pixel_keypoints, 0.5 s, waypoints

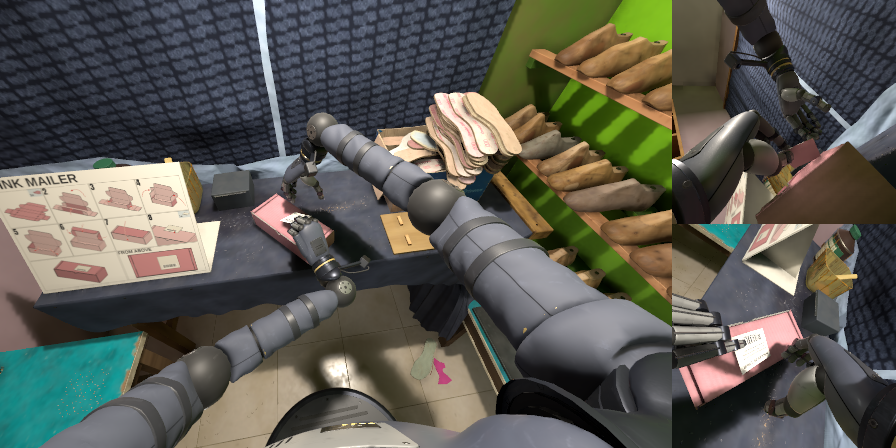R -88 -80 739, 23 60 77, -97 5 25, 72, tips 15 3 125, 21 90 125, 4 91 125, -12 91 122, -27 90 109. L -103 -3 693, -59 -34 73, 11 86 49, 0, tips 16 -42 124, 17 -53 126, 6 -44 66, -10 -41 59, -22 -41 53. Base. Head -10 50. Camera 1377, 0 -64 -77

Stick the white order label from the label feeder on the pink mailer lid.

R453416505485460503453464506t500500500i500500500m500500500r500500500l500502499 L486519499464511510461496510t502495498i501505498m500500500r500500501l500500500
